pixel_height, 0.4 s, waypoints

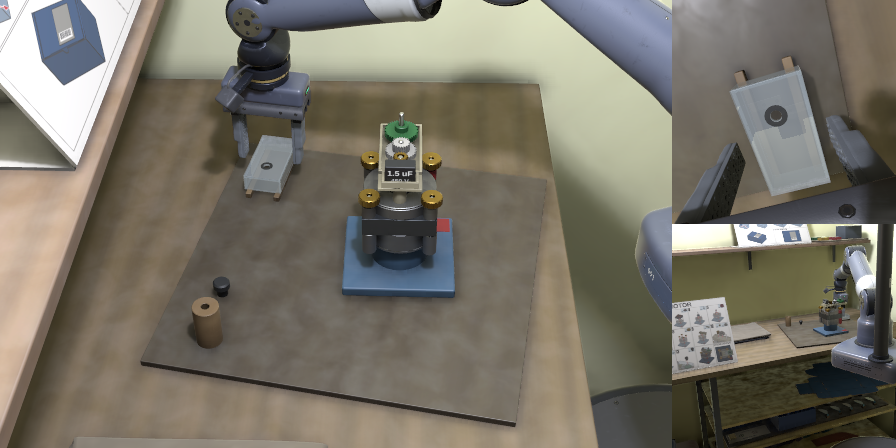R -109 889 1188, 0 100 0, -98 0 22, 68. Camera 942, -1 65 76, 100 2 0

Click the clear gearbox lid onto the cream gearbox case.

R271160033500501500500
